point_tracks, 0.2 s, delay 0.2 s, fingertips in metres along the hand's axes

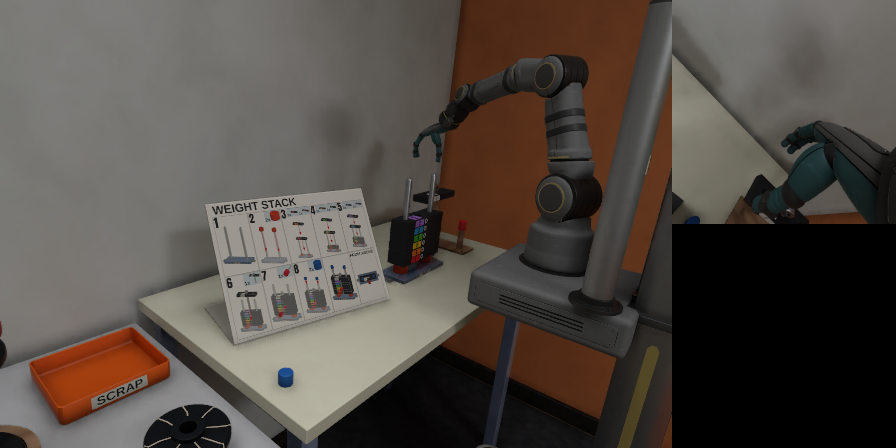R 286 -213 1373, -5 93 36, -71 -29 65, 69, tips 13 -1 104, 18 80 105, 4 80 105. Base. Camera 515, 5 -95 -30
0: (430.7, 116.5, 1.330)
1: (438.0, 158.1, 1.345)
2: (414.3, 152.8, 1.402)
3 thumb: (0.013, -0.001, 0.104)
4 index: (0.018, 0.080, 0.105)
5 middle: (0.004, 0.080, 0.105)
base: (0.000, 0.000, 0.000)

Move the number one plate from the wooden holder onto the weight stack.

0: (436.5, 127.5, 1.412)
1: (444.9, 165.7, 1.441)
2: (422.3, 159.6, 1.496)
